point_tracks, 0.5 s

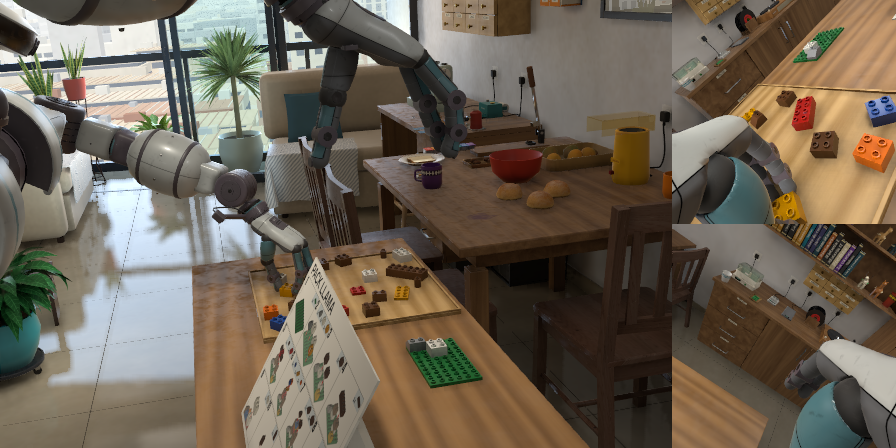R 52 -86 840, 7 95 30, 98 -13 18, 119, tips 21 -14 152, 30 130 154, 6 130 155. L -110 139 1745, 8 95 30, -94 -3 34, 26, tips 21 -34 153, 33 -80 154, 9 -81 154. Base. Camera 684, -7 -95 -30
0: (375.6, 33.6, 0.804)
1: (320.2, 152.1, 0.828)
2: (441.5, 138.0, 0.852)
3: (0.021, -0.014, 0.152)
4: (0.030, 0.130, 0.154)
5: (0.006, 0.130, 0.155)
10: (282.1, 233.9, 1.709)
11: (278.1, 282.8, 1.752)
12: (296.4, 283.9, 1.737)
13: (0.021, -0.034, 0.153)
14: (0.033, -0.080, 0.154)
15: (0.009, -0.081, 0.154)
base: (0.000, 0.000, 0.000)

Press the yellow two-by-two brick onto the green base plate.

10: (286.6, 221.7, 1.678)
11: (285.6, 271.9, 1.720)
12: (297.8, 272.8, 1.708)
13: (0.024, -0.060, 0.144)
14: (0.032, -0.065, 0.150)
15: (0.009, -0.068, 0.149)
